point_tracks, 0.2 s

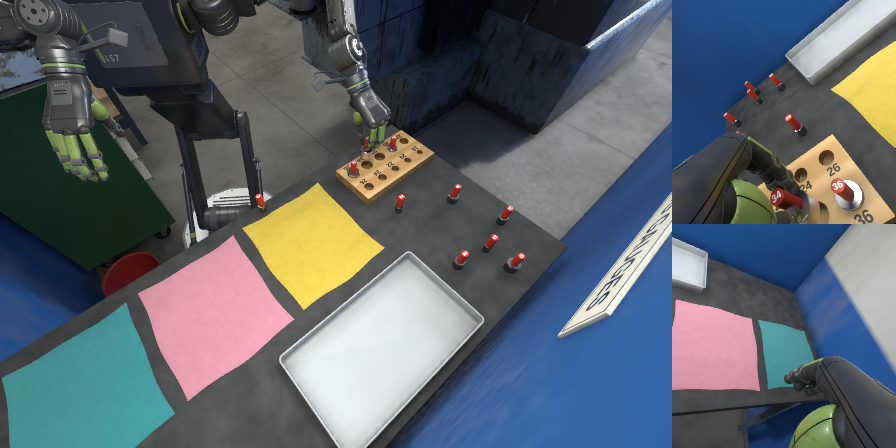R -439 -139 621, 1 56 83, 7 83 -56, 96, tips 15 -12 123, 21 106 124, 4 106 125, -13 107 122, -28 104 102. L 85 -217 862, 3 59 81, -64 -61 47, 8, tips 15 -33 124, 24 -54 125, 7 -56 126, -10 -42 56, -22 -41 51. Base. Camera 705, -1 -56 -83
0: (64.9, 96.6, 0.522)
1: (118.2, 131.4, 0.654)
2: (98.6, 173.4, 0.589)
3: (0.015, -0.012, 0.123)
4: (0.021, 0.106, 0.124)
5: (0.004, 0.106, 0.125)
6: (-0.013, 0.107, 0.122)
7: (-0.028, 0.104, 0.102)
10: (368.8, 102.7, 0.765)
11: (362.9, 139.9, 0.868)
12: (370.0, 144.9, 0.855)
13: (0.015, -0.033, 0.124)
14: (0.024, -0.054, 0.125)
15: (0.007, -0.056, 0.126)
16: (-0.010, -0.042, 0.056)
17: (-0.022, -0.041, 0.051)
base: (0.000, 0.000, 0.000)

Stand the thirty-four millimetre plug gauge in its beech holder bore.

0: (65.4, 97.0, 0.522)
1: (118.5, 131.7, 0.654)
2: (99.0, 173.8, 0.589)
10: (368.2, 109.9, 0.781)
11: (363.4, 146.2, 0.883)
12: (368.4, 149.8, 0.874)
13: (0.016, -0.051, 0.117)
14: (0.022, -0.046, 0.122)
15: (0.006, -0.047, 0.121)
17: (-0.021, -0.041, 0.051)
